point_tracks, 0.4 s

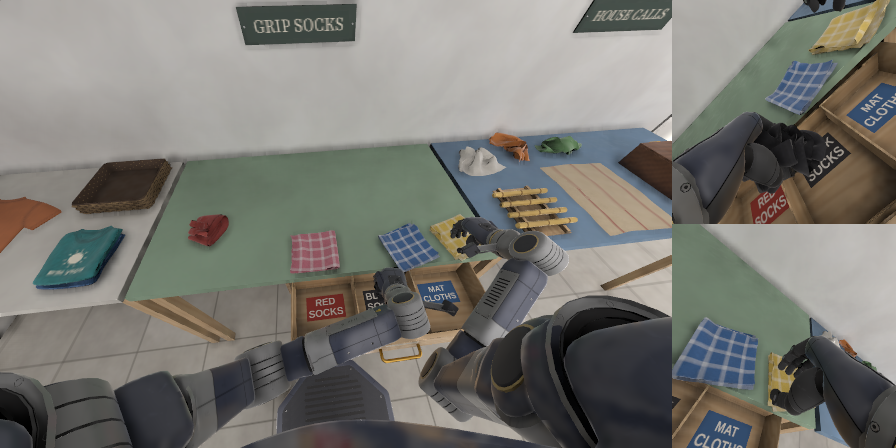R 363 54 666, -1 47 88, -6 -88 47, 31, tips 15 23 124, 21 70 126, 4 70 125, -13 70 122, -27 72 109. L 165 200 671, 1 57 82, -7 82 -57, 19, tips 16 -28 125, 21 -63 125, 4 -61 125, -12 -56 122, -28 -58 110. Base. Camera 1491, 0 -61 -79
0: (480.7, 222.1, 0.560)
1: (459.9, 249.2, 0.654)
2: (454.4, 233.3, 0.678)
3: (0.015, 0.023, 0.124)
4: (0.021, 0.070, 0.126)
5: (0.004, 0.070, 0.125)
6: (-0.013, 0.070, 0.122)
7: (-0.027, 0.072, 0.109)
10: (399.4, 274.8, 0.572)
11: (390.6, 296.5, 0.660)
12: (389.7, 283.5, 0.682)
13: (0.016, -0.028, 0.125)
14: (0.021, -0.063, 0.125)
15: (0.004, -0.061, 0.125)
16: (-0.012, -0.056, 0.122)
17: (-0.028, -0.058, 0.110)
base: (0.000, 0.000, 0.000)

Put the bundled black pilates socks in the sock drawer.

3: (0.016, 0.023, 0.124)
7: (-0.028, 0.073, 0.109)
10: (400.9, 276.3, 0.574)
11: (391.8, 295.2, 0.666)
12: (391.2, 287.1, 0.680)
13: (0.015, -0.031, 0.124)
14: (0.021, -0.062, 0.125)
15: (0.004, -0.060, 0.125)
16: (-0.013, -0.056, 0.122)
17: (-0.028, -0.058, 0.109)
